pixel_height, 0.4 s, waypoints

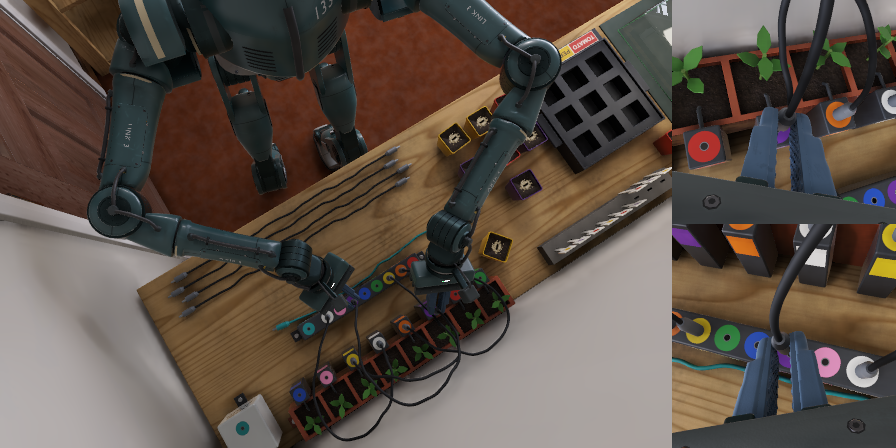R 54 955 -18, 53 77 -35, -55 0 -84, 11. L 227 909 -32, 6 76 -65, -99 -2 -12, 11. Base. Camera 1040, 2 99 15, 100 -2 0

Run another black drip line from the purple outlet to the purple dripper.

R349299066500500500489 L433306111500500500489
